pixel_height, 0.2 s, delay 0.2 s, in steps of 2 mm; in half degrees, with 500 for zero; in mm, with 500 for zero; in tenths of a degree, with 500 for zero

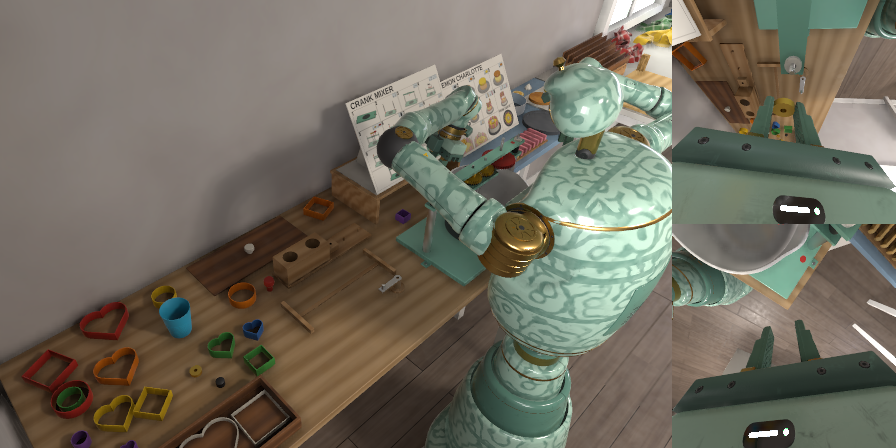R 681 825 1352, -1 100 -2, 3 2 100, 31. L 254 818 1166, -32 93 -17, 47 0 -88, 28. Base. Camera 1943, 0 65 76, 100 0 0

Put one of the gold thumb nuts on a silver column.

R563141559500500500500 L429175562500500500472 B500493500
